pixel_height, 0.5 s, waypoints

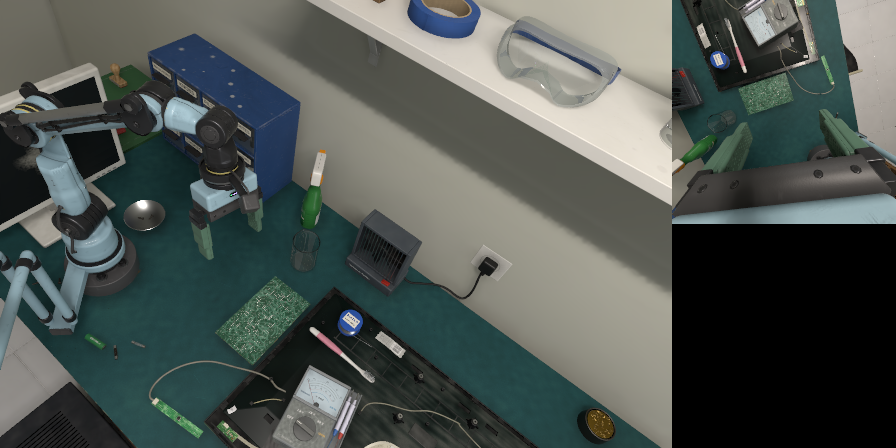R -82 649 461, 10 98 -19, -71 -7 -71, 94. Camera 1010, 13 78 61, 99 -16 0

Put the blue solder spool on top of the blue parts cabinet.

R283260275496491489496
